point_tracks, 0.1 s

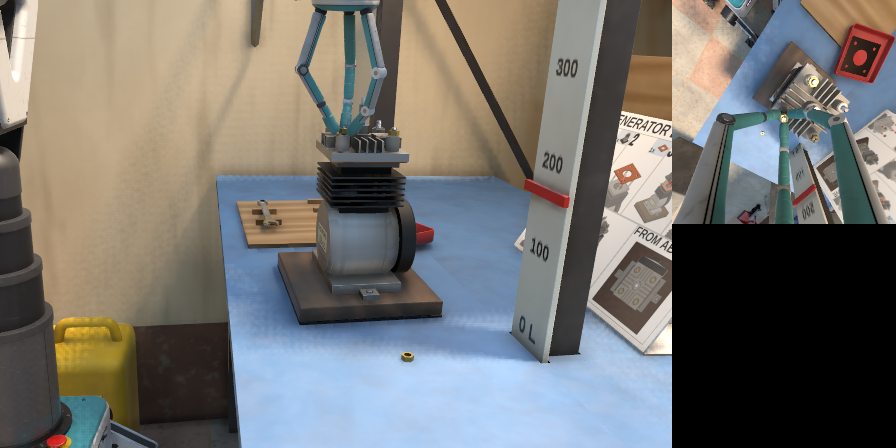R 10 -132 821, -1 94 34, 94 -11 33, 12, tips 0 -12 200, 10 6 200, -12 7 200. Camera 1121, 5 -96 -29
0: (344.1, 29.0, 0.780)
1: (331.2, 124.2, 0.816)
2: (353.7, 122.9, 0.826)
3: (0.000, -0.012, 0.200)
4: (0.010, 0.006, 0.200)
5: (-0.012, 0.007, 0.200)

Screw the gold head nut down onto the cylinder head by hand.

0: (343.9, 31.1, 0.780)
1: (336.1, 126.1, 0.817)
2: (349.0, 124.7, 0.826)
3: (0.000, -0.006, 0.197)
4: (0.000, 0.001, 0.195)
5: (-0.001, 0.000, 0.195)
